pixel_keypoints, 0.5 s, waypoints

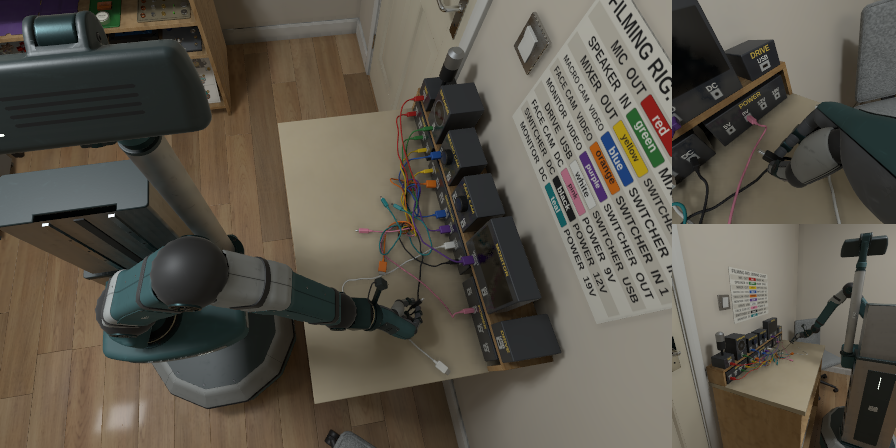R 190 199 938, 53 -30 80, 60 79 -10, 0, tips 15 36 124, 16 56 125, 7 45 63. Base. Camera 996, 4 -38 -92

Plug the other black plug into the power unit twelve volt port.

R578676486590631493594642496t503523491i504478490m500500500
